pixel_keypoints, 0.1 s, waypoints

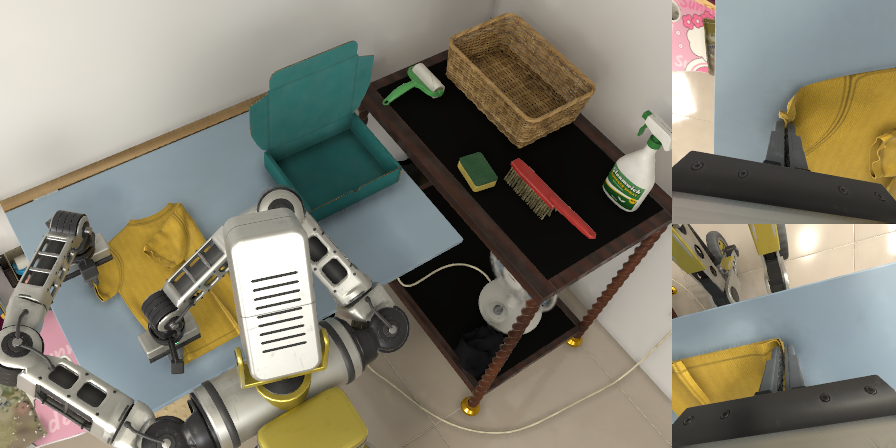R -336 277 1533, -7 56 83, -84 42 -35, 5. L -538 124 1613, -7 56 82, 83 -42 36, 3. Base. Camera 1460, 7 -56 -82

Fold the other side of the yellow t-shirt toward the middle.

R334656498347688499333700497 L245533494260574494254579495 B500500500
